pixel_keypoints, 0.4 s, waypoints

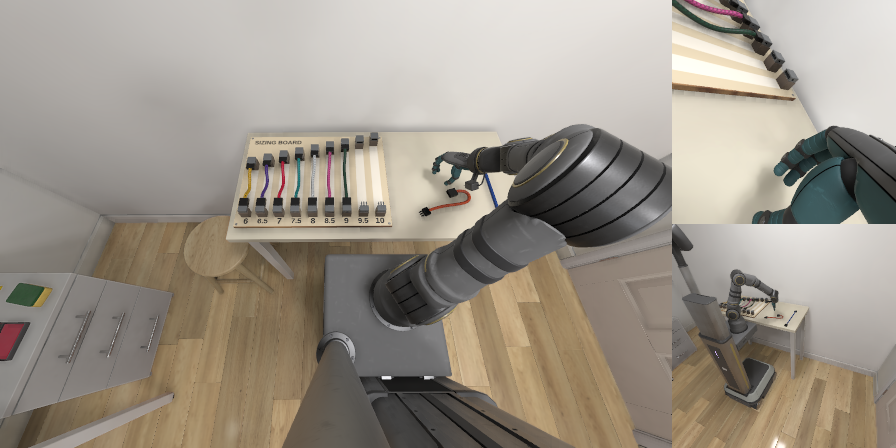R 317 -143 673, -1 40 92, -49 -80 35, 36, tips 12 15 105, 18 63 106, 3 64 105. Base. Head 0 66. Camera 1415, 0 -41 -91

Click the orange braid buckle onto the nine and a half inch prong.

R654391484633447481623421491t500499500i501500500m500500500 B500500500
